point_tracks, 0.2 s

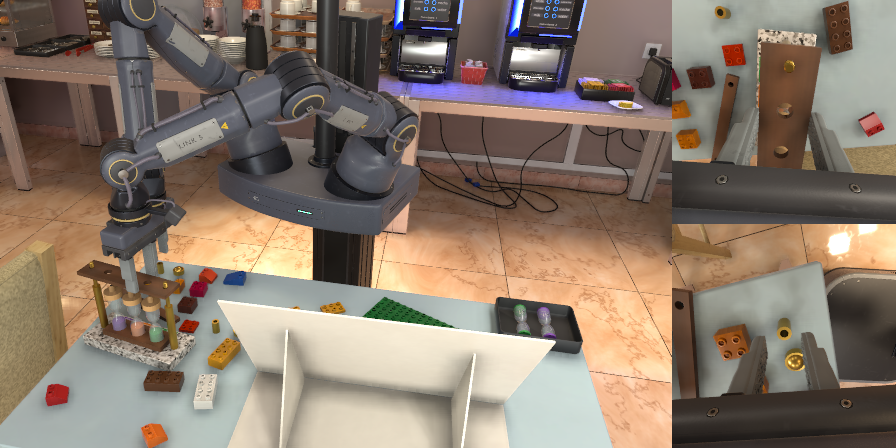R -414 65 1278, -3 88 48, 33 -45 83, 30. L -352 98 994, -3 88 48, -35 44 -83, 44. Base. Camera 742, 3 -88 -48
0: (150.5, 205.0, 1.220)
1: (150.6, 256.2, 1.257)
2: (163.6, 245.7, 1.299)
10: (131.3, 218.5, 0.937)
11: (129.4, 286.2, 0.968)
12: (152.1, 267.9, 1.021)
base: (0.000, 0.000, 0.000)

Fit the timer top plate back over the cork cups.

0: (150.5, 205.0, 1.220)
1: (150.6, 256.3, 1.257)
2: (163.6, 245.7, 1.299)
10: (132.6, 227.7, 0.945)
11: (132.5, 293.1, 0.980)
12: (151.6, 277.4, 1.025)
